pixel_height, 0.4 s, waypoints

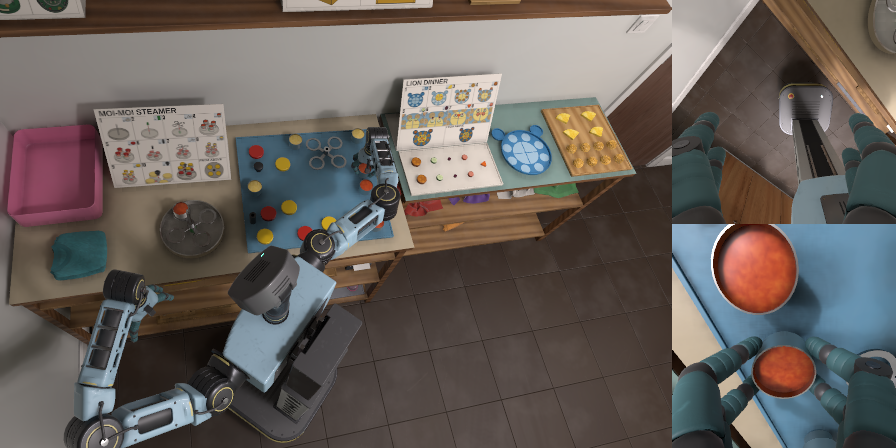R 331 1562 1005, 0 100 0, -98 0 17, 37, tips 19 -26 131, 19 27 131, -19 26 131, -19 -26 131. L -320 1259 321, 0 100 0, 55 0 84, 112, tips 19 66 131, 19 -66 131, -19 -66 131, -19 66 131. Base. Camera 1607, 12 89 43, 99 -14 0

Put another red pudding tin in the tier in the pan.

R357164096500490500484t499509497i500485495m500485495r500515495 L146312348500500500500
